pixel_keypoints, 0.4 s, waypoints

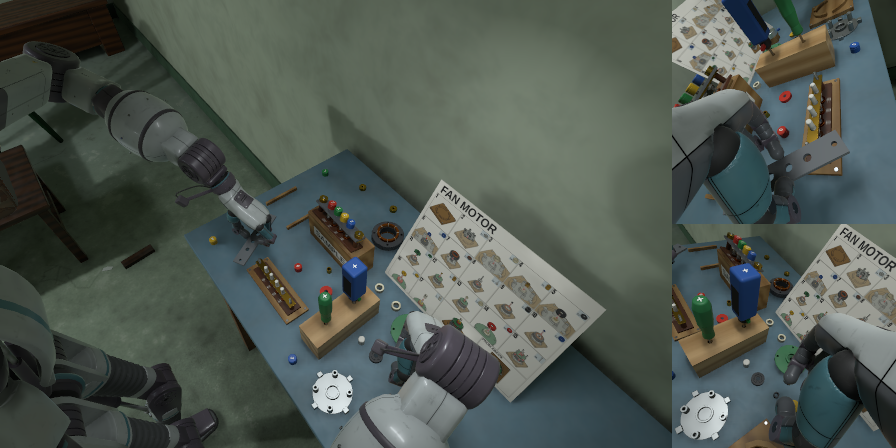R 116 257 811, -28 67 69, 31 -61 73, 8, tips 24 38 133, 26 78 136, 9 54 92. L -212 41 1143, 1 61 79, -92 -31 26, 13, tips 24 -34 134, 26 -80 136, 9 -55 79. Base. Camera 999, -2 -62 -79

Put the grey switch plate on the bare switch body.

R587655500559713500562694500t500499500i500500500m500500499 L419497466423541464431540472t500492497i501508497m500500500 B500500500
